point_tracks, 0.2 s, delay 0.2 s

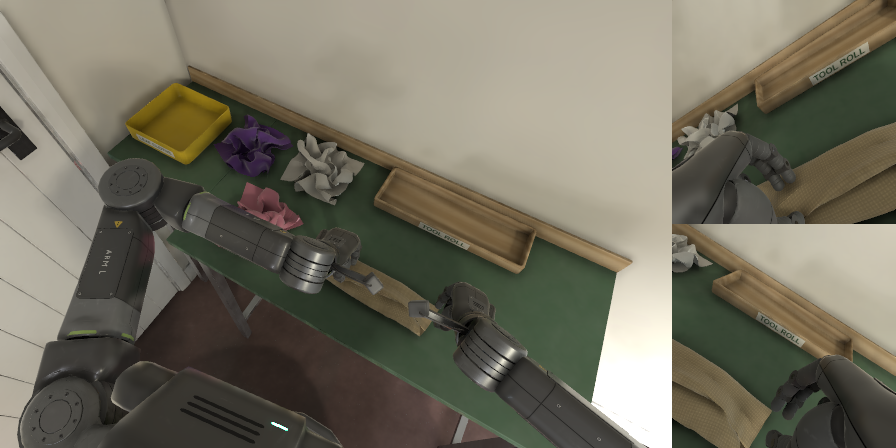R 198 169 732, -19 44 88, 45 -76 47, 17, tips 15 31 124, 24 63 125, 6 63 125, -10 41 66, -21 39 60. L 19 90 803, 4 54 84, -39 78 -49, 28, tips 15 -26 124, 24 -68 125, 6 -69 126, -10 -40 66, -22 -39 59. Base. Camera 775, 4 -52 -85
0: (472.2, 295.6, 0.627)
1: (437.3, 321.7, 0.724)
2: (443.7, 304.7, 0.741)
3: (0.015, 0.031, 0.124)
4: (0.024, 0.063, 0.125)
5: (0.006, 0.063, 0.125)
6: (-0.010, 0.041, 0.066)
7: (-0.021, 0.039, 0.060)
10: (342.9, 236.8, 0.703)
11: (339.9, 276.7, 0.791)
12: (348.8, 257.3, 0.815)
13: (0.015, -0.026, 0.124)
14: (0.024, -0.068, 0.125)
15: (0.006, -0.069, 0.126)
16: (-0.010, -0.040, 0.066)
17: (-0.022, -0.039, 0.059)
base: (0.000, 0.000, 0.000)

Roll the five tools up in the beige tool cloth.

0: (471.9, 295.5, 0.627)
1: (437.0, 321.5, 0.724)
2: (443.4, 304.5, 0.741)
6: (-0.010, 0.040, 0.066)
10: (342.9, 238.3, 0.706)
11: (339.8, 277.9, 0.795)
12: (348.7, 258.4, 0.819)
13: (0.015, -0.025, 0.124)
16: (-0.010, -0.040, 0.065)
17: (-0.022, -0.039, 0.060)
